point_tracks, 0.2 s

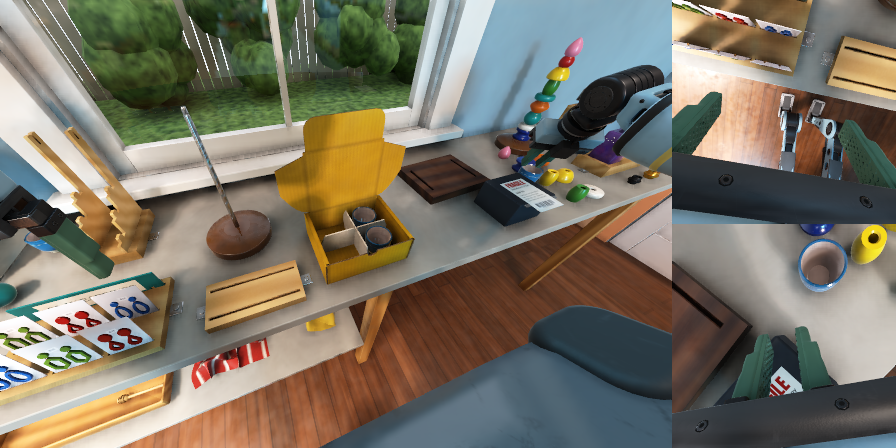R 518 -165 588, 12 30 94, 96 20 -19, 23. L -316 60 231, 0 70 72, 94 -25 24, 110. Base. Head -20 46. Camera 423, 0 -70 -72
0: (572.7, 127.9, 0.475)
1: (523.3, 159.0, 0.592)
2: (541.7, 161.4, 0.584)
10: (-151.9, 187.0, 0.145)
11: (103.9, 263.0, 0.247)
12: (-56.2, 302.2, 0.216)
base: (0.000, 0.000, 0.000)
head: (-0.351, 0.799)

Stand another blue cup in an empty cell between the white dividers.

0: (572.7, 133.0, 0.508)
1: (526.1, 162.3, 0.625)
2: (543.6, 164.5, 0.617)
10: (-150.3, 187.1, 0.146)
11: (104.3, 263.1, 0.247)
12: (-55.5, 302.2, 0.216)
head: (-0.349, 0.799)
